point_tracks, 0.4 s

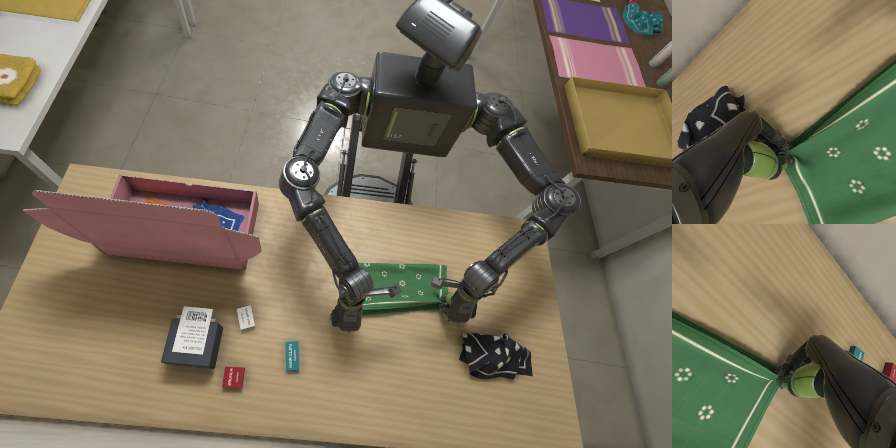R 36 246 1057, -11 0 99, -3 100 -1, 0, tips 13 46 124, 22 50 126, 3 53 126, -13 47 122, -28 49 109. L 321 234 1095, -9 0 100, 2 -100 0, 0, tips 14 -41 124, 22 -51 126, 4 -49 127, -13 -47 121, -28 -49 110. Base. Camera 1082, 10 -42 -90
0: (354.6, 320.0, 0.937)
1: (347.8, 305.6, 1.057)
2: (347.6, 312.6, 1.057)
3: (0.013, 0.046, 0.124)
4: (0.022, 0.050, 0.126)
5: (0.003, 0.053, 0.126)
6: (-0.013, 0.047, 0.122)
7: (-0.028, 0.049, 0.109)
10: (460.3, 311.6, 0.975)
11: (443.2, 298.4, 1.095)
12: (443.1, 305.1, 1.095)
13: (0.014, -0.041, 0.124)
14: (0.022, -0.051, 0.126)
15: (0.004, -0.049, 0.127)
16: (-0.013, -0.047, 0.121)
17: (-0.028, -0.049, 0.110)
base: (0.000, 0.000, 0.000)

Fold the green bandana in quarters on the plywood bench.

0: (354.4, 319.7, 0.941)
1: (347.7, 305.4, 1.060)
2: (347.5, 312.4, 1.060)
3: (0.019, 0.078, 0.108)
4: (0.019, 0.030, 0.117)
5: (0.005, 0.041, 0.121)
10: (459.7, 311.5, 0.979)
11: (442.7, 298.5, 1.099)
12: (442.6, 305.2, 1.099)
13: (0.019, -0.072, 0.108)
14: (0.019, -0.032, 0.117)
15: (0.005, -0.038, 0.120)
17: (-0.028, -0.049, 0.109)
